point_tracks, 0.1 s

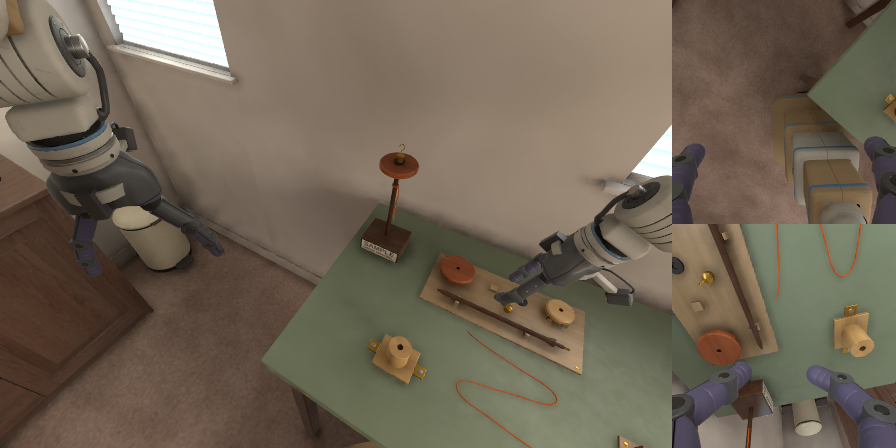R 302 110 536, -31 52 80, -71 44 -55, 45, tips 0 -35 146, 0 27 147. L -228 42 388, 0 69 72, 98 -15 14, 126, tips 0 75 146, 0 -74 147. Base. Head -12 46. Camera 655, 0 -69 -72
0: (571.5, 256.7, 0.440)
1: (515.2, 276.2, 0.554)
2: (500.5, 296.7, 0.518)
3: (0.000, -0.035, 0.146)
4: (0.000, 0.027, 0.147)
10: (102.1, 180.8, 0.301)
11: (214.1, 246.7, 0.398)
12: (91.0, 266.0, 0.377)
13: (0.000, 0.075, 0.146)
14: (0.000, -0.074, 0.147)
base: (0.000, 0.000, 0.000)
head: (-0.210, 0.804)

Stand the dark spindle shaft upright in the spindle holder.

0: (593.4, 278.0, 0.464)
1: (529.9, 289.4, 0.577)
2: (521.0, 309.5, 0.545)
3: (0.000, -0.030, 0.146)
4: (0.000, 0.025, 0.147)
10: (102.2, 180.7, 0.302)
11: (214.1, 246.6, 0.399)
12: (91.1, 266.0, 0.378)
